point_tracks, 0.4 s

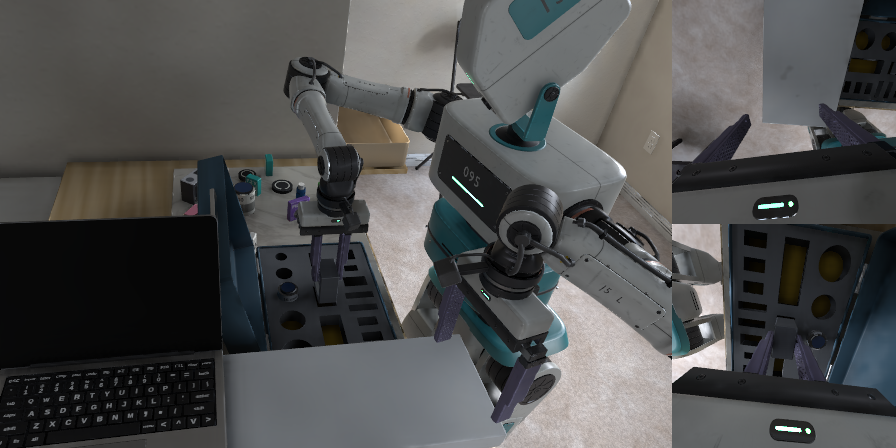R -18 99 1139, -9 79 61, -98 4 -20, 37. L 184 199 764, -10 79 61, -40 -59 70, 128. Base. Camera 1749, 10 -79 -61
0: (331.2, 225.2, 1.066)
1: (339.9, 270.9, 1.144)
2: (312.1, 272.6, 1.133)
10: (494.1, 307.7, 0.692)
11: (441.1, 330.0, 0.816)
12: (503.6, 414.2, 0.712)
base: (0.000, 0.000, 0.000)

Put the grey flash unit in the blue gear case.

0: (330.8, 229.4, 1.072)
1: (337.1, 274.8, 1.150)
2: (314.2, 276.3, 1.140)
10: (494.2, 307.9, 0.692)
11: (441.2, 330.1, 0.816)
12: (503.8, 414.4, 0.713)
